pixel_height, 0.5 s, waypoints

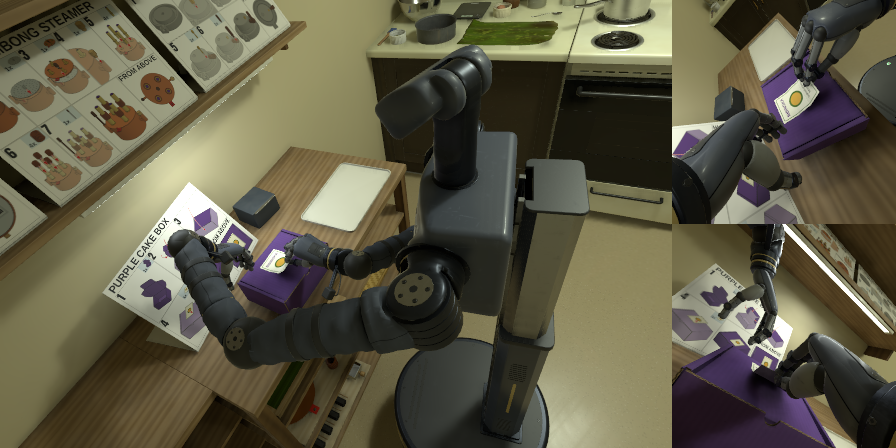R -305 823 711, -68 64 35, -57 -77 30, 0, tips 15 39 125, 20 51 125, 4 52 125, -12 50 121, -27 49 110. L -439 808 662, -7 99 -15, -43 -17 -89, 65, tips 15 -7 125, 21 -87 125, 4 -87 125, -12 -87 122, -27 -89 109. Base. Camera 950, -15 70 70, 98 20 0

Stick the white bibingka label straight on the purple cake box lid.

R292262115500505500500t499506498i500496498m500497498r500500500l500500500 L259263132500500500499t500500500i500501500m500500500r500500500l500500500 B500500500
